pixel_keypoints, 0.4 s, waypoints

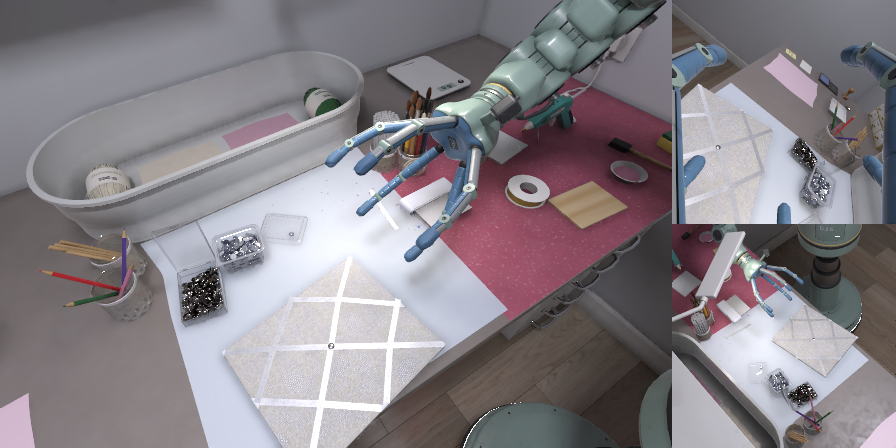R 55 -22 454, -75 65 -10, -49 -45 75, 165, tips 0 -89 192, 84 -27 192, 52 72 192, -52 72 192, -84 -27 192. Camera 567, -4 -63 -77

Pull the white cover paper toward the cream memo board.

R618370615591496685533414658t500499500i502499499m501501499r499501499l498499499
